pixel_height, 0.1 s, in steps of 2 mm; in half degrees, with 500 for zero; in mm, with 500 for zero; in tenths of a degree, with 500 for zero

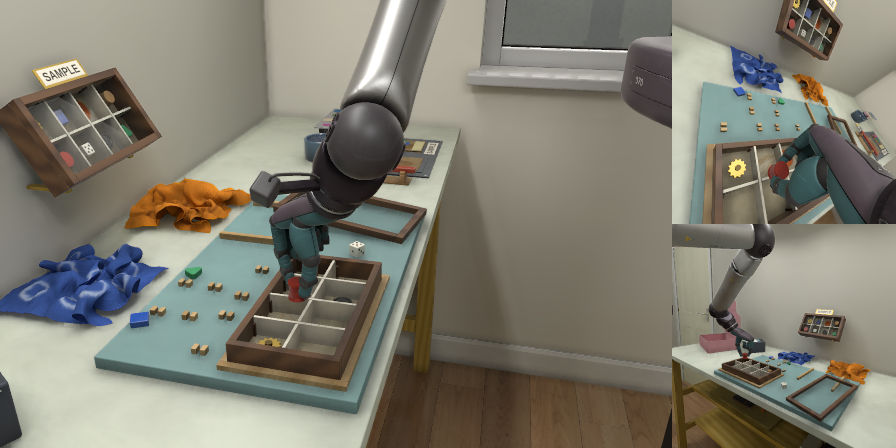R -51 389 686, -1 100 -1, -58 0 82, 9, tips 16 29 124, 15 61 126, 7 45 64, -10 42 57, -22 41 52. Base. Camera 1309, 0 41 91, 100 1 0

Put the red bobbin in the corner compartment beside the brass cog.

R311313451500503500491t501508498i501492498m500500500r500500500l500500500 B500500500
